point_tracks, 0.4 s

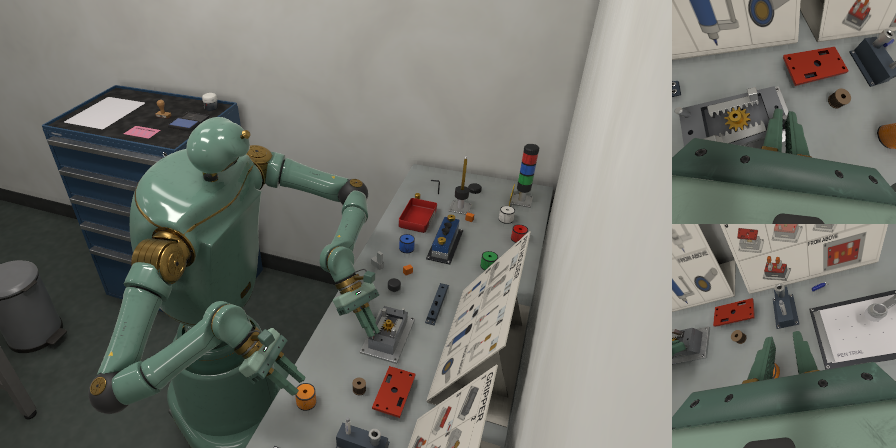R -89 351 1220, 71 68 16, -37 56 -74, 26. L 96 281 1460, 45 89 -6, -79 37 -48, 7. Base. Camera 1157, -4 -81 -59
0: (254.4, 347.0, 1.201)
1: (298.8, 374.4, 1.237)
2: (289.9, 390.5, 1.203)
10: (350.9, 288.7, 1.467)
11: (367.4, 332.1, 1.453)
12: (375.2, 327.4, 1.466)
base: (0.000, 0.000, 0.000)

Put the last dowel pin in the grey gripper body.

0: (254.4, 346.9, 1.201)
1: (298.9, 374.4, 1.237)
2: (289.9, 390.5, 1.203)
10: (351.0, 289.8, 1.469)
11: (368.3, 332.5, 1.458)
12: (374.2, 329.0, 1.468)
